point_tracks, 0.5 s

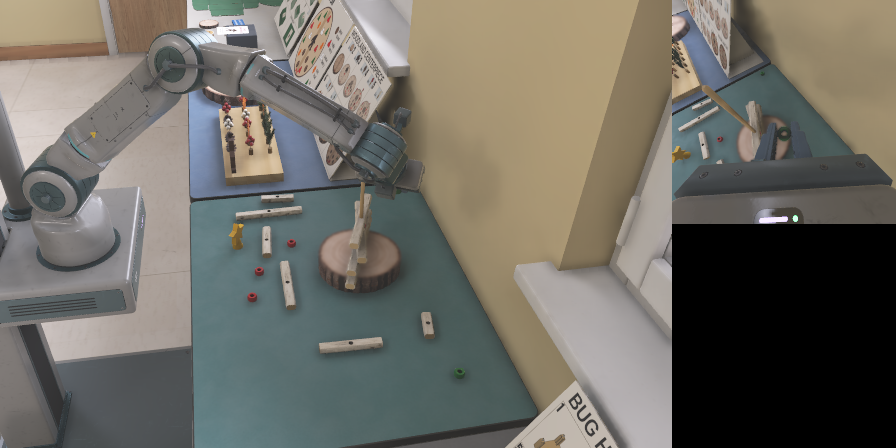R 116 -73 1204, 22 18 96, 94 21 -26, 19. Camera 910, 2 -81 -59
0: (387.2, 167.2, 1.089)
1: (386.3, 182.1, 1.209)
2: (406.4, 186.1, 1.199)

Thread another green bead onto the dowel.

0: (365.3, 111.0, 1.077)
1: (362.2, 131.8, 1.197)
2: (377.8, 133.5, 1.193)
